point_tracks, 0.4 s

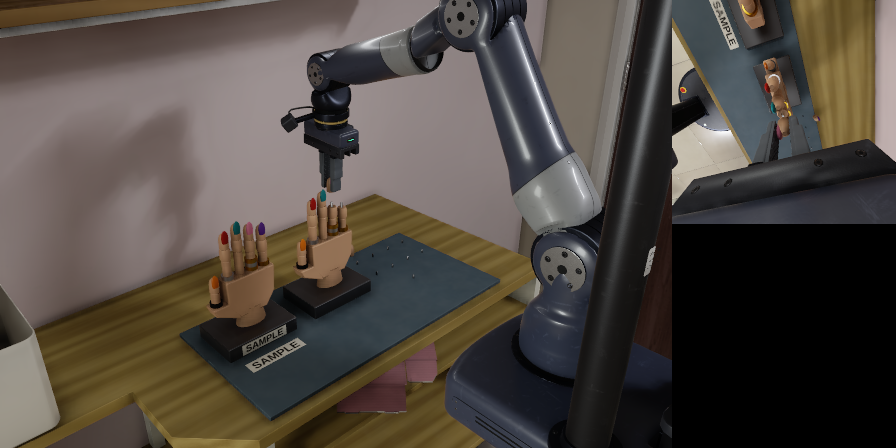R -10 -81 1234, 0 88 48, -65 -37 67, 17. Base. Camera 745, -3 -89 -45
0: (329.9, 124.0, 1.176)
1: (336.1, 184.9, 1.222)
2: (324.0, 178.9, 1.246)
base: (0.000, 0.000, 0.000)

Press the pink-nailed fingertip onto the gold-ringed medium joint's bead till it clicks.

0: (329.5, 135.8, 1.188)
1: (333.6, 194.4, 1.238)
2: (327.2, 191.0, 1.252)
